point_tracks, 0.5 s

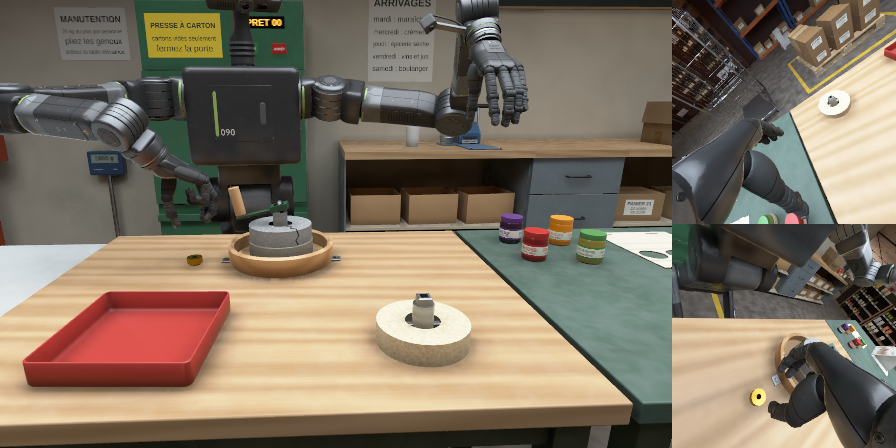R -295 -12 882, 4 96 29, 76 -22 62, 44, tips 15 17 125, 24 76 125, 6 76 125, -10 42 61, -22 40 56. L 268 -193 785, 0 96 27, -11 -27 96, 96, tips 15 12 123, 21 -106 124, 4 -106 125, -13 -107 122, -28 -104 102. Camera 326, 0 -96 -27
0: (181.5, 158.1, 0.848)
1: (174.6, 220.3, 0.863)
2: (204.7, 213.7, 0.902)
3: (0.015, 0.017, 0.125)
4: (0.024, 0.076, 0.125)
5: (0.006, 0.076, 0.125)
6: (-0.010, 0.042, 0.061)
7: (-0.022, 0.040, 0.056)
10: (489.1, 45.4, 0.752)
11: (469.8, 115.5, 0.840)
12: (498.1, 117.6, 0.729)
13: (0.015, 0.012, 0.123)
14: (0.021, -0.106, 0.124)
15: (0.004, -0.106, 0.125)
16: (-0.013, -0.107, 0.122)
17: (-0.028, -0.104, 0.102)

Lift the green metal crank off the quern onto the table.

0: (180.9, 106.4, 0.825)
1: (179.5, 171.4, 0.852)
2: (212.4, 165.1, 0.870)
6: (-0.010, 0.040, 0.065)
7: (-0.022, 0.040, 0.058)
10: (489.1, 45.4, 0.753)
11: (469.7, 115.5, 0.841)
12: (498.1, 117.6, 0.730)
